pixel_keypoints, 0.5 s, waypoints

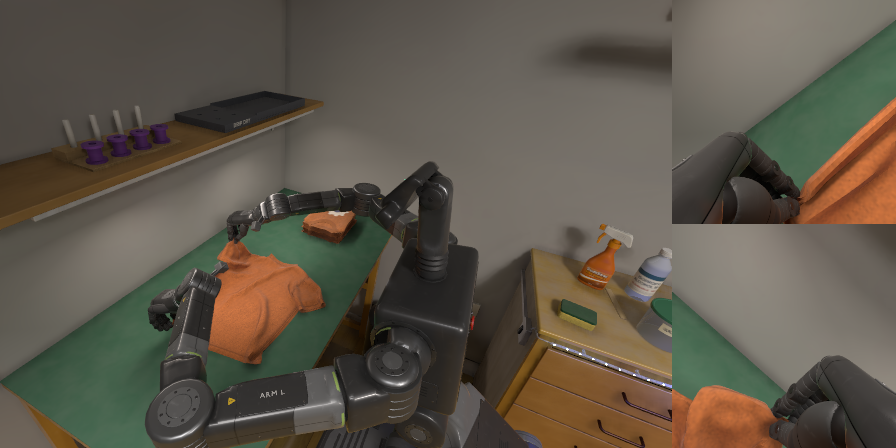R -349 53 1154, -36 75 56, -89 -45 2, 0, tips 15 41 124, 22 53 127, 2 50 125, -13 47 122, -28 49 109. L -432 258 901, -18 81 55, 91 35 -21, 0, tips 15 -40 125, 22 -51 126, 2 -48 126, -13 -47 122, -28 -49 109. Base. Camera 776, 8 -85 -52

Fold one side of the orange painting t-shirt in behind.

R422485477416526481410522481t506540476i495472486m503489494l500500500 L346598490349646493342641492t505458476i496526487m504512493l500500500
